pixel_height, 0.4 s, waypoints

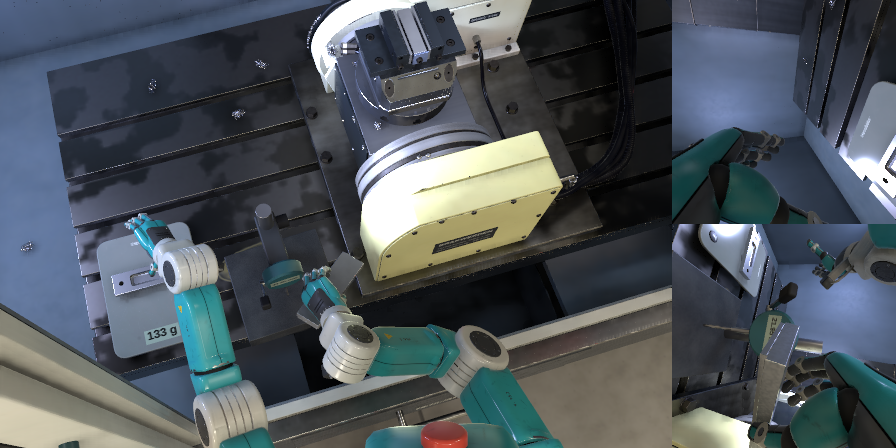R -11 1011 298, 28 79 54, -82 -9 56, 32, tips 9 8 82, 14 50 83, 3 50 82, -8 45 80, -19 47 73. L -289 1023 369, -55 83 -5, 27 12 -95, 63, tips 10 8 81, 14 -70 82, 3 -70 83, -8 -70 80, -18 -67 68. Camera 1200, 0 93 37, 100 0 0

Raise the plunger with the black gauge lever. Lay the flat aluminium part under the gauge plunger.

R329305102500500500485t502525493i499482495m501492497r500501500l500500500 L160266090t500500500m500500500r500500500l500500500
